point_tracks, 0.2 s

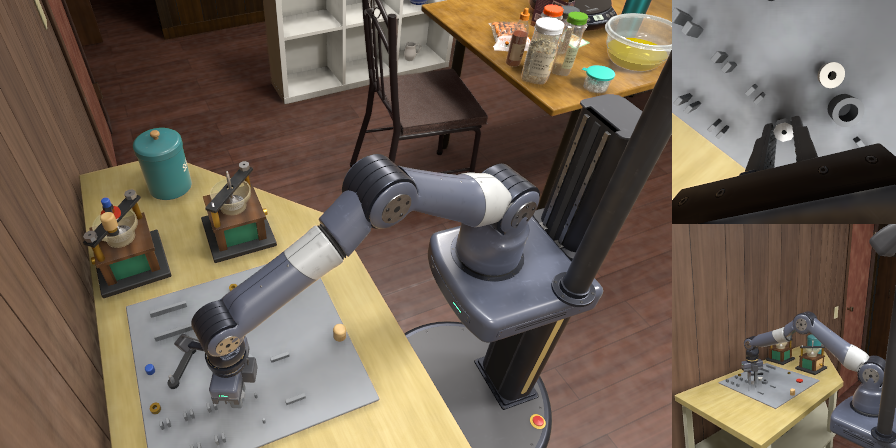R -186 323 1011, 1 70 71, 5 -71 70, 22. Base. Camera 977, -1 -70 -71
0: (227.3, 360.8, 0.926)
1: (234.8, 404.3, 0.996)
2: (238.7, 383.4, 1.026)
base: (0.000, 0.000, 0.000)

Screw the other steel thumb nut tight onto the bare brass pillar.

0: (223.3, 337.5, 0.928)
1: (232.3, 377.2, 1.007)
2: (234.1, 367.4, 1.021)
